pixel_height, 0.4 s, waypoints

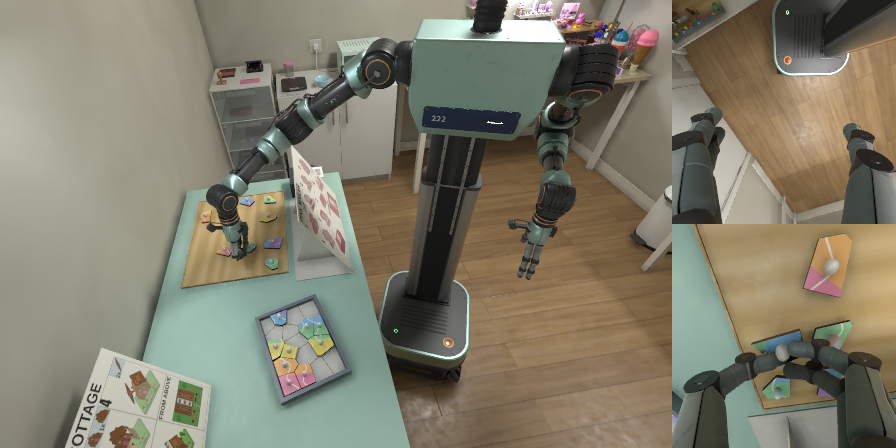R -366 870 789, 1 100 0, -1 0 100, 5, tips 0 -14 130, 12 11 131, -12 6 129. L 537 844 708, -3 100 1, 34 0 94, 126, tips 0 75 145, 12 -74 147, -12 -74 147. Base. Camera 930, -4 69 72, 100 5 0

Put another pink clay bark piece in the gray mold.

R241252062501500500495t500503499i500495497m500500500 L525256085500500500500 B557561546
